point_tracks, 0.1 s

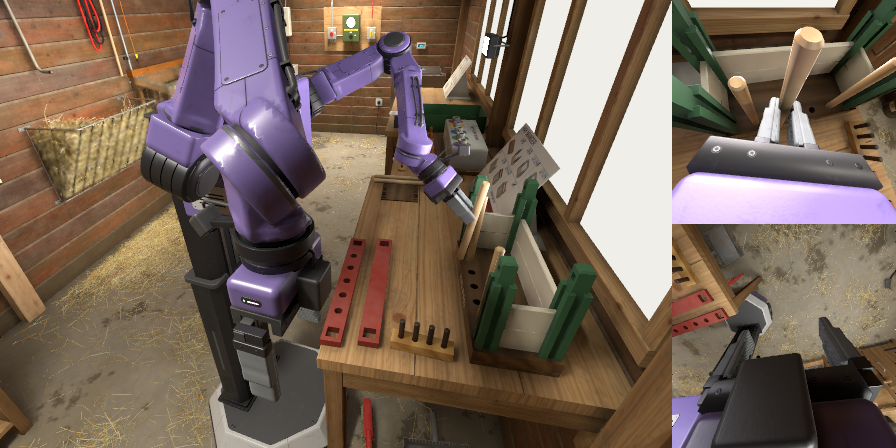R -50 130 380, 2 85 53, -34 50 -80, 94. L 320 -21 844, 65 76 -1, -54 45 -71, 17. Base. Camera 638, -2 -85 -53
0: (276.6, 254.5, 0.317)
1: (309.1, 307.1, 0.425)
2: (261.6, 390.2, 0.335)
10: (436.0, 176.2, 0.845)
11: (466.6, 217.6, 0.831)
12: (470.7, 211.0, 0.857)
base: (0.000, 0.000, 0.000)

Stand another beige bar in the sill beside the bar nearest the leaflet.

0: (276.5, 253.7, 0.317)
1: (309.1, 306.4, 0.426)
2: (261.6, 389.3, 0.335)
10: (440.8, 189.8, 0.857)
11: (475.7, 226.8, 0.841)
12: (477.7, 223.0, 0.856)
